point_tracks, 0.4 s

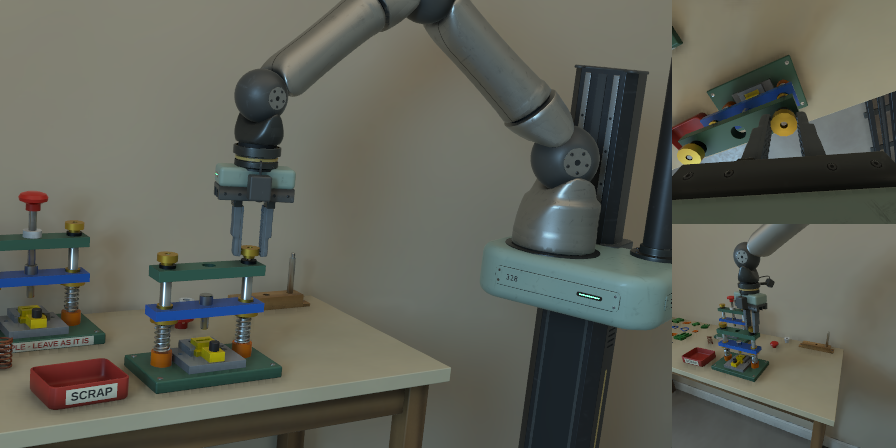R -127 35 1432, -9 98 19, 96 3 28, 29. Base. Camera 1304, 9 -98 -19
0: (255.0, 166.0, 1.409)
1: (232.6, 245.9, 1.425)
2: (265.0, 246.8, 1.438)
base: (0.000, 0.000, 0.000)

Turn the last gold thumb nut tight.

0: (255.4, 165.9, 1.410)
1: (244.0, 244.9, 1.438)
2: (254.4, 247.6, 1.427)
